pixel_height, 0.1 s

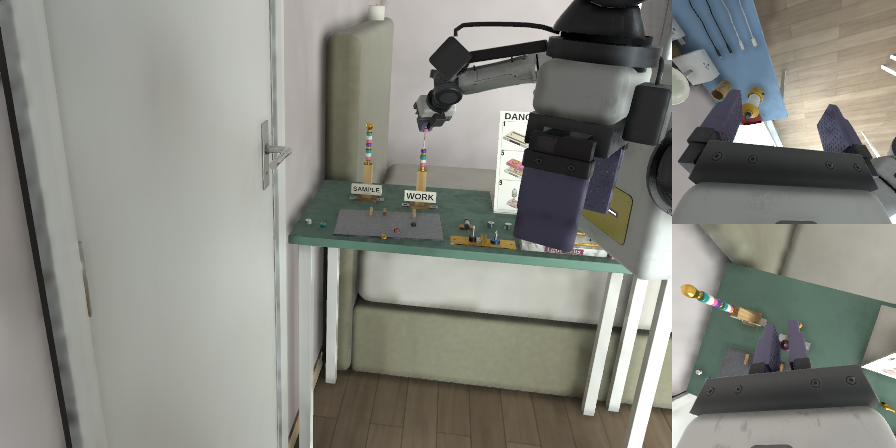R 255 354 1692, -19 70 68, 96 0 27, 14. L 170 147 416, -6 100 -1, 57 4 82, 94. Camera 598, 1 36 93, 100 -2 0

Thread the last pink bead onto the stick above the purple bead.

R424124239500500500487 L566207451
